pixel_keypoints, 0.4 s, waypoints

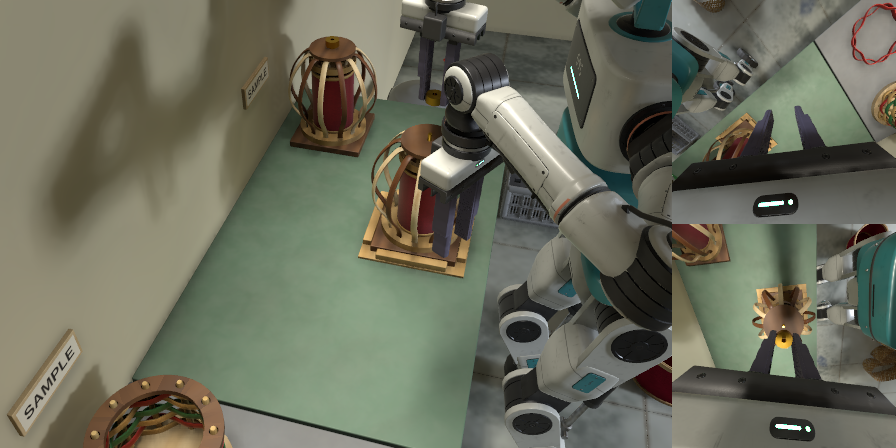R 172 -225 1162, 1 73 68, 87 34 -37, 29. L 170 21 978, 1 73 68, -72 48 -51, 40. Base. Camera 958, -1 -73 -68

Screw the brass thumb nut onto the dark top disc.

R601241523590330517600334526 L624424500 B500500500
